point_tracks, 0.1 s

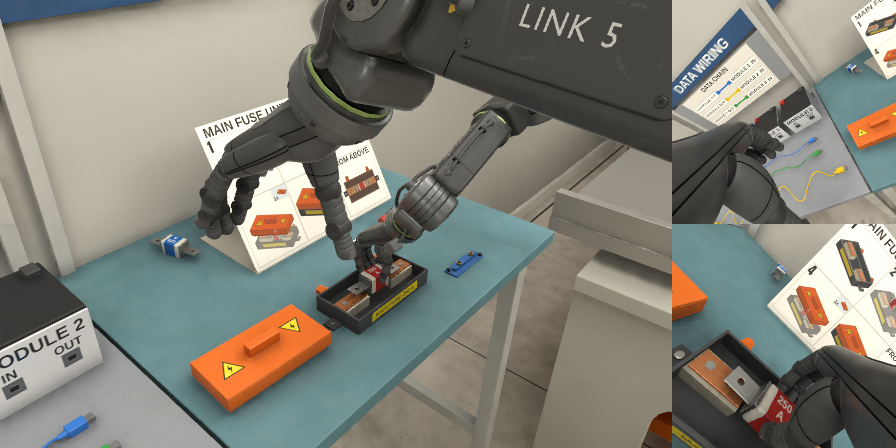R 66 87 1005, 2 85 53, -74 -35 58, 27, tips 13 18 104, 18 58 106, 3 58 105, -10 57 102, -23 53 92. L -38 5 425, 1 86 52, 89 23 -40, 81, tips 13 10 103, 18 -89 104, 3 -90 105, -11 -90 102, -24 -88 86. Base. Camera 648, -1 -86 -51
0: (373.0, 214.4, 0.941)
1: (382.2, 276.7, 0.991)
2: (361.9, 266.3, 1.018)
3: (0.013, 0.018, 0.104)
4: (0.018, 0.058, 0.106)
5: (0.003, 0.058, 0.105)
6: (-0.010, 0.057, 0.102)
7: (-0.023, 0.053, 0.092)
10: (275.0, 72.7, 0.363)
11: (344.5, 246.3, 0.404)
12: (231.3, 215.1, 0.445)
13: (0.013, 0.010, 0.103)
14: (0.018, -0.089, 0.104)
15: (0.003, -0.090, 0.105)
16: (-0.011, -0.090, 0.102)
17: (-0.024, -0.088, 0.086)
base: (0.000, 0.000, 0.000)

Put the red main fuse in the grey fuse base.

0: (372.8, 218.0, 0.942)
1: (379.4, 277.6, 0.998)
2: (365.6, 270.5, 1.017)
3: (0.014, 0.037, 0.099)
4: (0.018, 0.046, 0.103)
5: (0.003, 0.052, 0.104)
6: (-0.010, 0.053, 0.102)
7: (-0.023, 0.054, 0.092)
10: (275.9, 72.3, 0.363)
11: (345.1, 246.1, 0.405)
12: (231.9, 214.8, 0.445)
